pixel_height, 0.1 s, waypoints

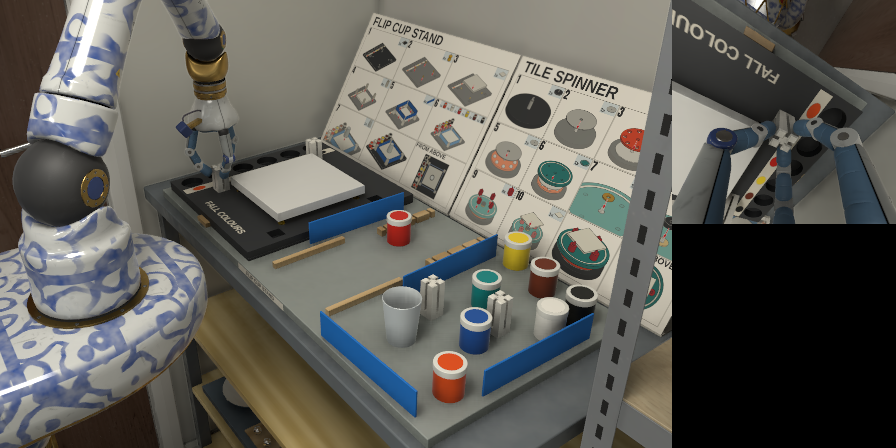R -242 564 1231, -1 100 1, -56 -2 83, 25, tips 0 -19 146, 18 10 146, -19 11 146. Base. Camera 644, -1 49 87, 100 3 0

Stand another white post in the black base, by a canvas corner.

R218168079498500500508t500495500i504503500m496502500 B500500500
